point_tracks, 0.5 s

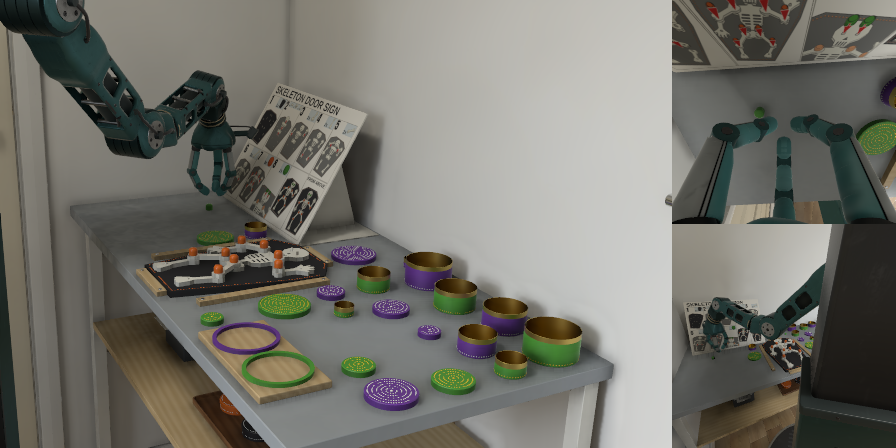R -272 -80 1973, -3 96 29, -8 29 -95, 19, tips 0 -18 152, 15 9 152, -16 9 152. Base. Camera 593, 4 -95 -30
0: (212.4, 133.9, 1.938)
1: (214.8, 184.8, 1.992)
2: (211.1, 189.2, 1.954)
3: (0.000, -0.018, 0.152)
4: (0.015, 0.009, 0.152)
5: (-0.016, 0.009, 0.152)
base: (0.000, 0.000, 0.000)

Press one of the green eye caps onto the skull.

0: (207.2, 140.0, 1.976)
1: (209.3, 189.5, 2.032)
2: (206.6, 194.2, 1.994)
4: (0.016, 0.009, 0.152)
5: (-0.015, 0.009, 0.152)
